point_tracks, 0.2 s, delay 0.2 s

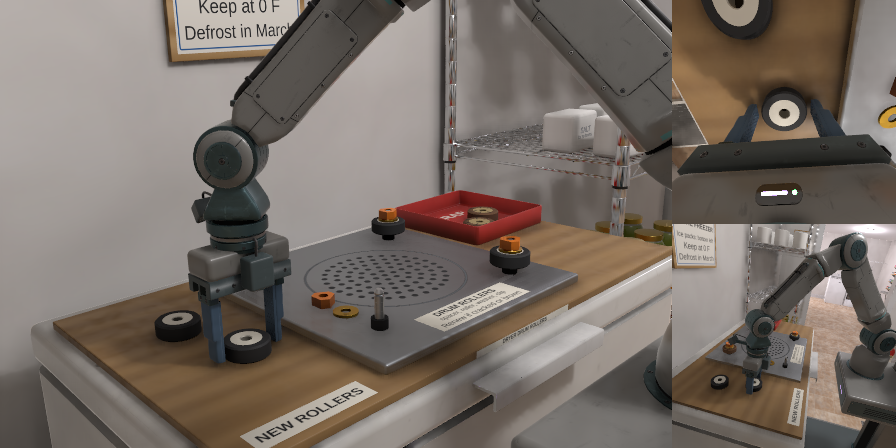R -107 138 813, 3 96 28, 75 -21 63, 70. Camera 381, -4 -96 -27
0: (237.9, 242.9, 0.780)
1: (212.5, 351.3, 0.785)
2: (275.6, 327.6, 0.842)

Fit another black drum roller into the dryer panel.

0: (238.6, 242.8, 0.781)
1: (227.2, 345.6, 0.798)
2: (262.2, 332.8, 0.829)
